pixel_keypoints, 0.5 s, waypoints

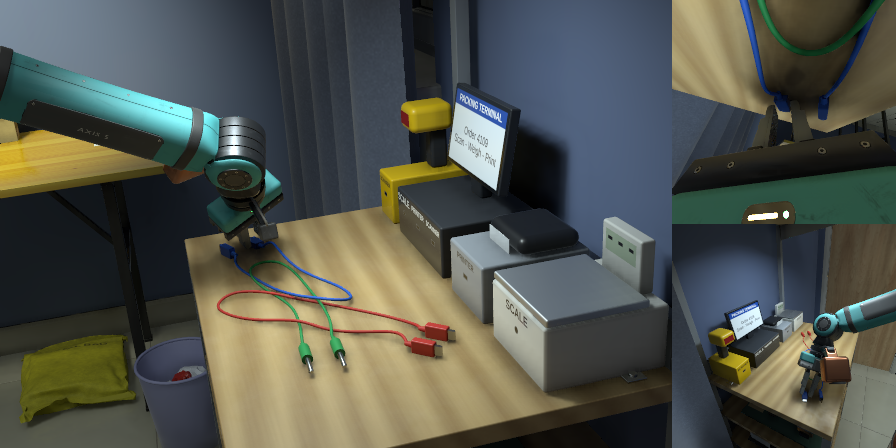R -136 18 1340, 2 52 85, -74 58 -34, 20. Camera 1338, -9 -93 -37

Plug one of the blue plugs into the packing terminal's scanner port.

R424445512432507506411522504
